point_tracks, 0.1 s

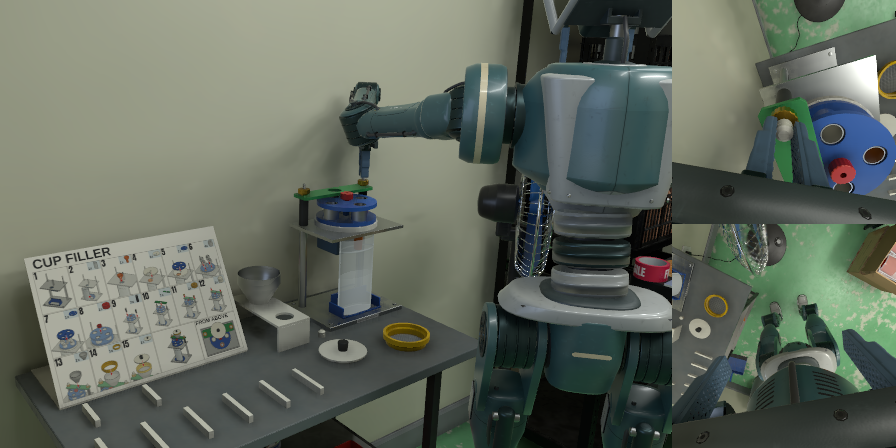R 533 -341 1368, -3 96 27, 98 8 -17, 110. L 75 -140 1785, -3 96 27, 16 28 -95, 16. Base. Camera 705, 3 -96 -27
0: (600.6, -2.6, 1.335)
1: (559.9, 57.4, 1.379)
2: (625.6, 59.7, 1.357)
10: (364.7, 126.8, 1.753)
11: (364.1, 172.6, 1.768)
12: (361.4, 170.0, 1.802)
base: (0.000, 0.000, 0.000)

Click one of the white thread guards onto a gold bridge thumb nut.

0: (600.3, -2.5, 1.336)
1: (559.6, 57.4, 1.379)
2: (625.4, 59.7, 1.358)
10: (364.5, 130.0, 1.755)
11: (363.4, 175.1, 1.778)
12: (361.9, 173.6, 1.797)
